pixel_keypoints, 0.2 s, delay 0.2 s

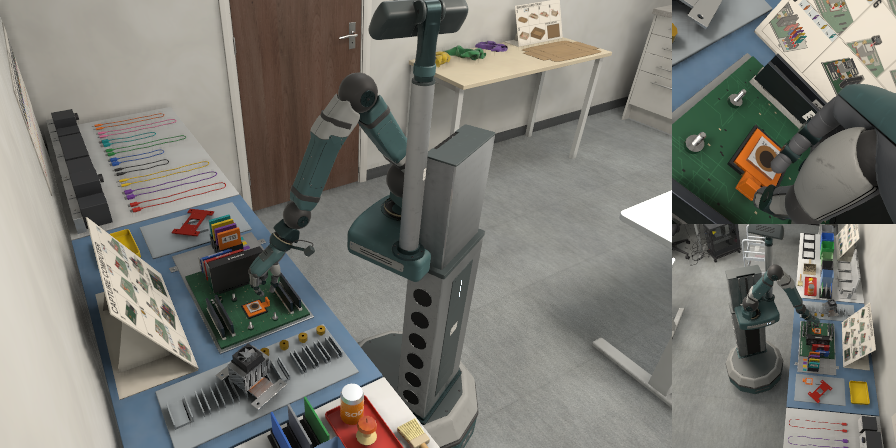R -194 186 1490, 1 82 57, -87 29 -41, 7, tips 15 31 125, 16 62 125, 6 44 75. Base. Camera 1064, -1 -82 -57

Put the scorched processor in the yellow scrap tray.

R426556508433604506428608509t500500500i500500500m499500499 B500500500
